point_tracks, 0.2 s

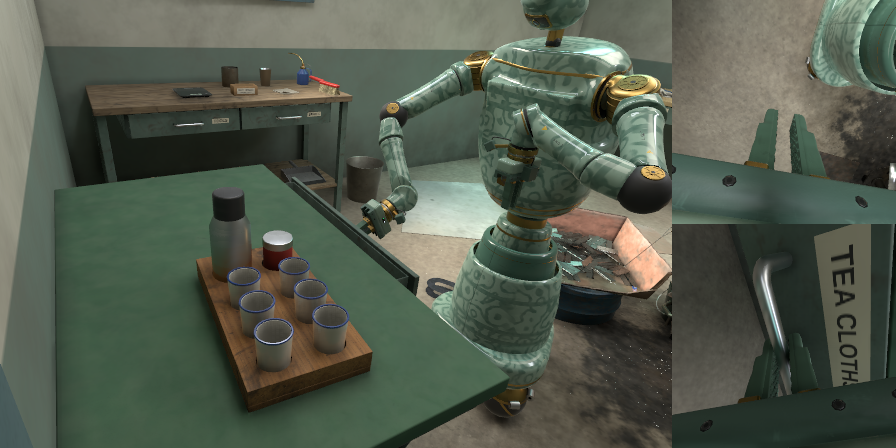R 44 42 1273, -78 59 -20, -36 -69 -62, 12. L 447 -53 1124, -5 89 45, 86 -19 48, 14. Base. Camera 1297, 6 -89 -45
0: (381.4, 213.5, 1.297)
1: (352.0, 241.1, 1.283)
2: (348.3, 233.8, 1.263)
10: (519.4, 157.9, 1.069)
11: (512.4, 201.2, 1.132)
12: (503.6, 203.5, 1.115)
base: (0.000, 0.000, 0.000)

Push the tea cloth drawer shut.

0: (372.4, 215.4, 1.281)
1: (341.9, 242.1, 1.263)
2: (339.3, 237.3, 1.251)
10: (519.3, 158.1, 1.069)
11: (512.3, 201.4, 1.131)
12: (503.5, 203.7, 1.115)
